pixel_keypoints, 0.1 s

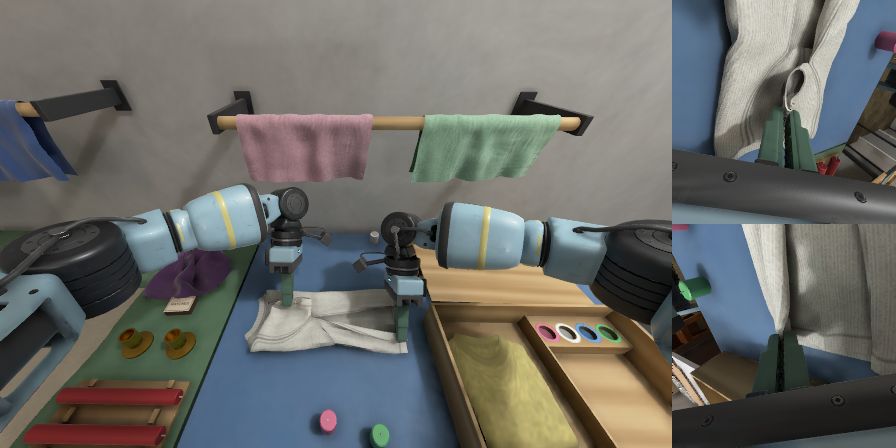R 130 219 452, -2 100 2, 1 -1 100, 4. L -106 165 492, -1 100 5, -1 5 -100, 4. Base. Head 0 38. Camera 482, 0 -79 -61

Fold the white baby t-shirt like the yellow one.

R563571521564662519562656505 L453531534451613524454605535 B500500500 E500500
